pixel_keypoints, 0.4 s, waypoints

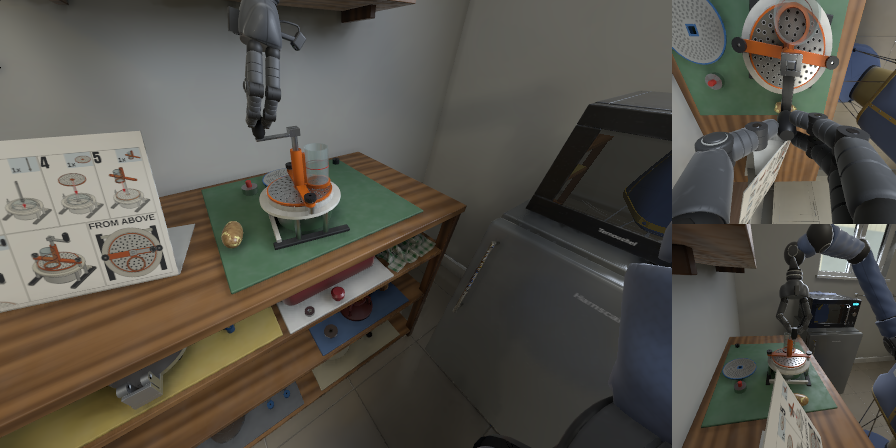R -161 -221 456, -20 86 48, 48 51 -72, 13, tips 0 -18 175, 15 16 177, -15 20 178. Base. Camera 387, 0 -79 -61

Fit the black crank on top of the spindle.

R423228500419335505423339495t500496501i500504500m500504500 B500500500
